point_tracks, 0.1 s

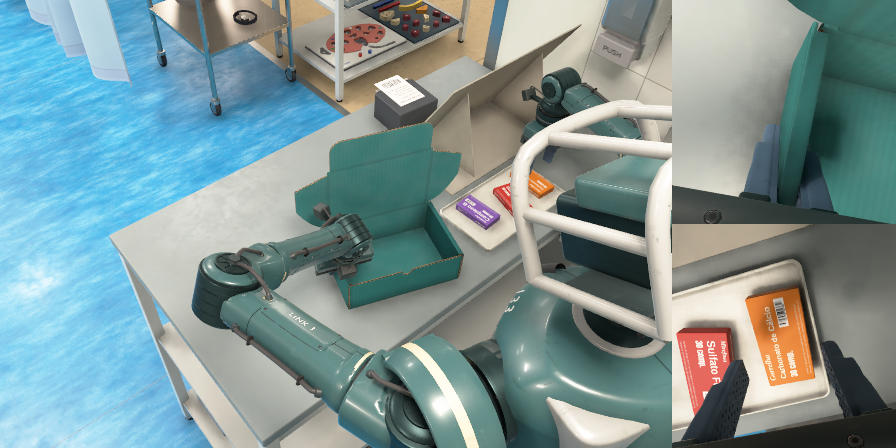R 455 -138 1430, 1 68 73, 81 -44 40, 59. L -1 88 1284, -12 33 94, 95 -24 21, 9. Base. Camera 1888, -1 -68 -73
0: (549.5, 119.3, 1.342)
1: (524.6, 168.8, 1.414)
2: (548.4, 154.8, 1.446)
10: (342.6, 249.5, 1.171)
11: (341.4, 264.7, 1.287)
12: (327.9, 268.4, 1.281)
base: (0.000, 0.000, 0.000)

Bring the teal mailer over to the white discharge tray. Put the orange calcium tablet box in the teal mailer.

0: (548.4, 121.9, 1.347)
1: (523.5, 171.0, 1.420)
2: (547.3, 157.0, 1.451)
10: (342.7, 250.5, 1.172)
11: (340.3, 265.4, 1.287)
12: (329.0, 268.5, 1.282)
